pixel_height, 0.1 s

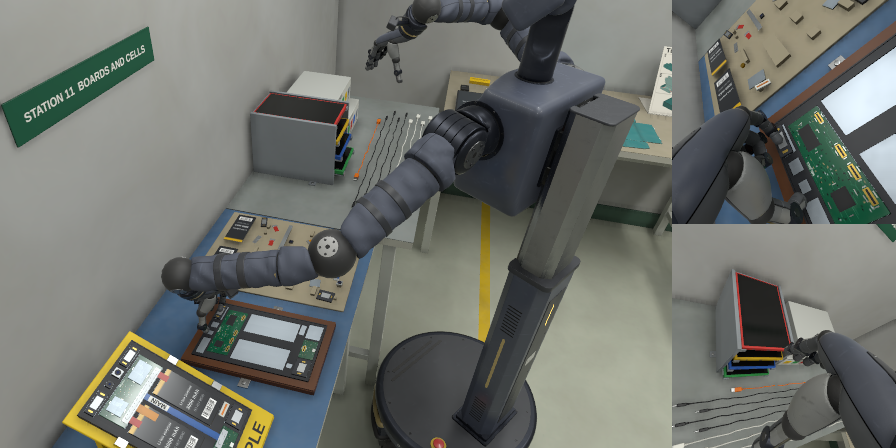R 160 528 1402, 0 100 0, -67 0 74, 96, tips 15 -12 123, 21 106 124, 4 106 125, -13 107 122, -28 104 102. L -249 922 815, -4 99 -13, -24 -13 -96, 41, tips 15 -7 119, 15 -84 118, 6 -43 74, -10 -40 66, -22 -39 59. Base. Camera 957, 3 61 79, 100 -5 0

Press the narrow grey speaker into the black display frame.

R383072428500500500500 L213324015498500499502t500500500i499496502m500500500r500501499l500500500
